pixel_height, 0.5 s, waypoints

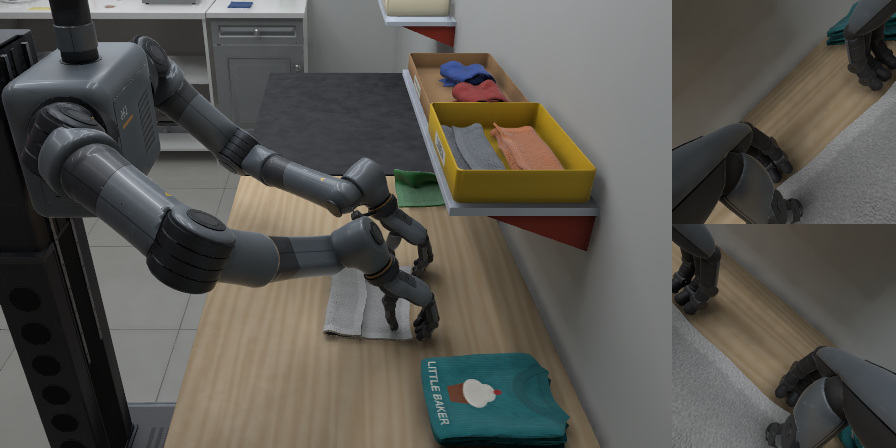R 138 762 904, -4 100 -1, 100 4 2, 29, tips 17 24 123, 26 69 124, 6 69 124, -15 69 121. L 154 762 1090, -3 100 0, -98 -3 20, 29, tips 17 -24 124, 26 -70 124, 6 -70 125, -15 -70 121. Base. Camera 782, 0 51 86, 100 0 0

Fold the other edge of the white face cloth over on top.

R405326013500500500501t500500500i500500500m500500500r500500500 L404269013500500500501t500499500i500500500m500500500r500500500 B500500500
